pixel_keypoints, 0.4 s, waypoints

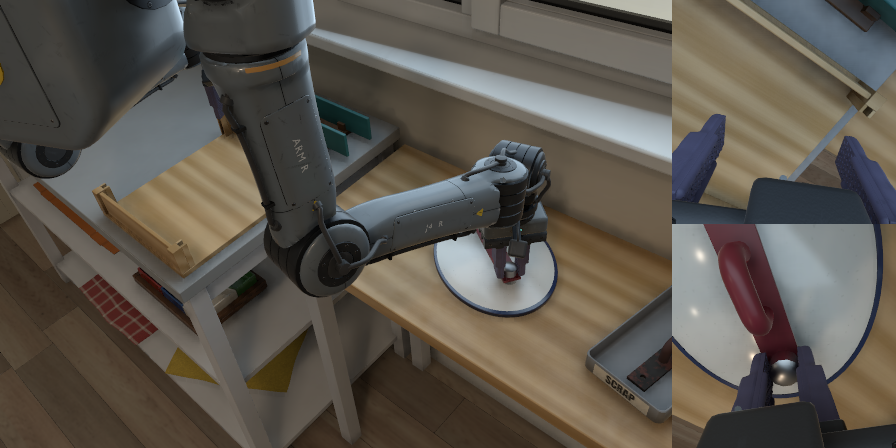R 286 70 1065, 14 72 68, 99 -14 -5, 23. L -177 -213 1238, 14 72 68, 92 16 -36, 94. Base. Camera 1643, -14 -72 -68

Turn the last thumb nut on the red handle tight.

R675483501666558505676567496 L392249500 B500500500
